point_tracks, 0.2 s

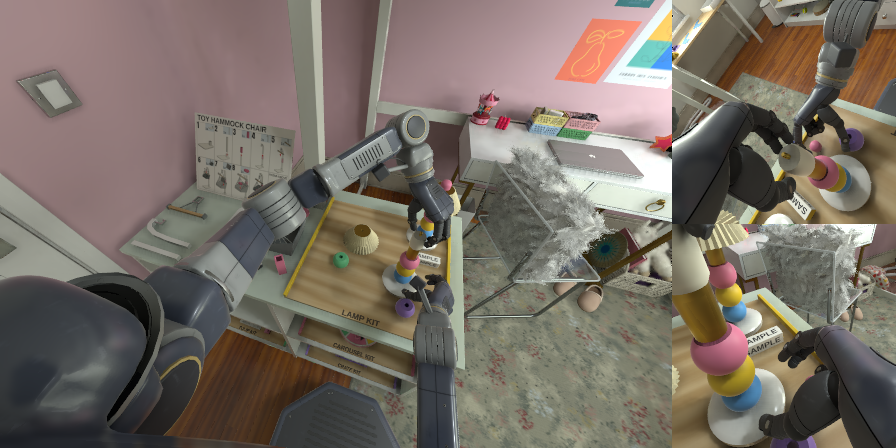R 226 170 656, -24 2 97, 91 -34 23, 64, tips 15 7 125, 24 86 125, 6 87 126, -10 41 65, -22 39 59. L 200 23 567, -2 67 74, -67 -56 49, 33, tips 7 -25 123, 25 -75 126, 6 -71 125, -10 -42 57, -22 -42 52. Base. Camera 677, 1 -66 -75
0: (447.9, 297.5, 0.539)
1: (404.4, 291.3, 0.646)
2: (429.9, 279.1, 0.666)
3: (0.015, 0.007, 0.125)
4: (0.024, 0.086, 0.125)
5: (0.006, 0.087, 0.126)
6: (-0.010, 0.041, 0.065)
7: (-0.022, 0.039, 0.059)
10: (436.1, 194.1, 0.478)
11: (410.0, 226.2, 0.580)
12: (428.9, 239.2, 0.554)
13: (0.007, -0.025, 0.123)
14: (0.025, -0.075, 0.126)
15: (0.006, -0.071, 0.125)
16: (-0.010, -0.042, 0.057)
17: (-0.022, -0.042, 0.052)
base: (0.000, 0.000, 0.000)

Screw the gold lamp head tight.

0: (466.1, 305.5, 0.499)
1: (417.6, 295.9, 0.609)
2: (445.8, 285.5, 0.625)
3: (0.015, 0.007, 0.124)
6: (-0.010, 0.040, 0.066)
7: (-0.022, 0.039, 0.060)
10: (439.5, 186.4, 0.465)
11: (408.6, 221.1, 0.566)
12: (435.0, 235.2, 0.538)
13: (0.013, -0.017, 0.124)
14: (0.024, -0.078, 0.126)
15: (0.006, -0.078, 0.125)
16: (-0.010, -0.039, 0.061)
17: (-0.021, -0.040, 0.058)
